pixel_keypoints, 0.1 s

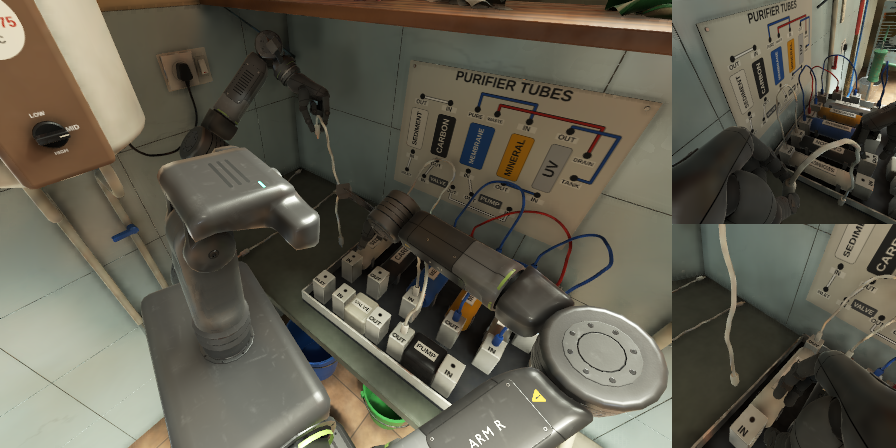R 70 37 728, -32 62 72, 43 -59 69, 30, tips 15 24 124, 24 69 126, 7 69 125, -10 40 66, -21 39 60. L -51 -257 790, 7 98 18, -99 8 -7, 2, tips 15 -36 124, 16 -60 126, 7 -45 62, -10 -43 56, -22 -42 51. Base. Camera 1569, 0 -76 -65

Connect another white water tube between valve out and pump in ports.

R549473500525530503531513497t500500500m500501500l500500500 L465277479469350468474349469t502485495i502516494m500500501r500500500l501500500 B500500500
